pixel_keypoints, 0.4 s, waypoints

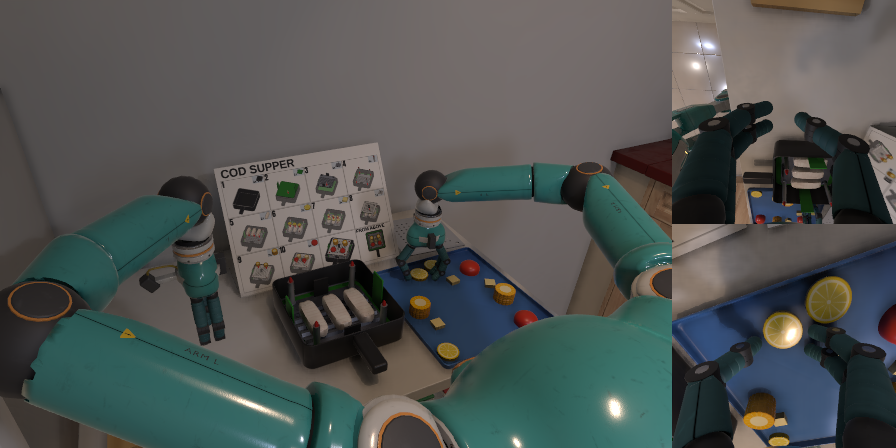R 207 120 1139, 0 86 51, 99 -8 14, 49, tips 0 -33 145, 12 34 146, -12 31 146. L -211 169 778, 0 86 52, -40 -47 78, 24, tips 0 20 145, 12 -20 147, -12 -20 146. Base. Camera 712, 0 -86 -52

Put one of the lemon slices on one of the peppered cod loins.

R589507498569572497599567498t500499500i500505500m500502500 L362563500370636502375665497t500500500i500500500m500501500 B500500500
